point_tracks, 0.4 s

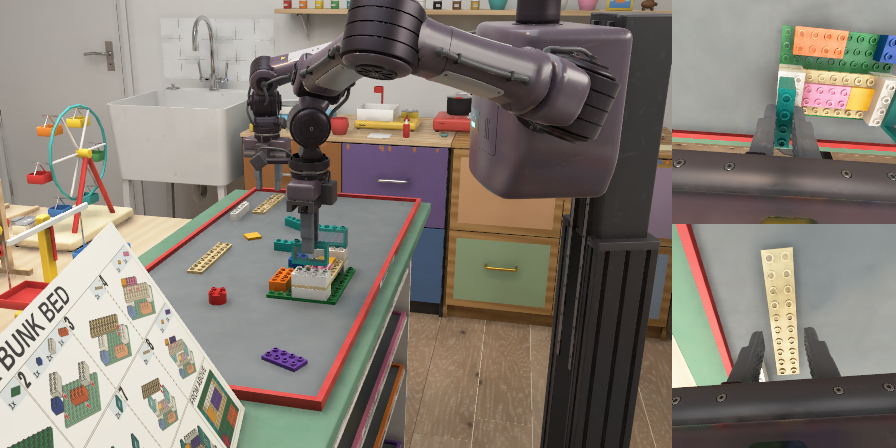R -171 -99 1779, 0 95 32, 97 8 -25, 39. L -45 35 1212, 0 95 32, 25 -31 92, 14. Base. Camera 530, 0 -95 -32
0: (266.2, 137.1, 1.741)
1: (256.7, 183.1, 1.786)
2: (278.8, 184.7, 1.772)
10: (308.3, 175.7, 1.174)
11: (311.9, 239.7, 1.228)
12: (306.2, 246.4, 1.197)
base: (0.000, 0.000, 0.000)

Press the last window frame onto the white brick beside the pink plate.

0: (266.2, 137.3, 1.741)
1: (256.7, 183.3, 1.786)
2: (278.8, 184.9, 1.771)
10: (309.3, 179.0, 1.178)
11: (312.4, 243.4, 1.229)
12: (307.9, 248.7, 1.204)
base: (0.000, 0.000, 0.001)
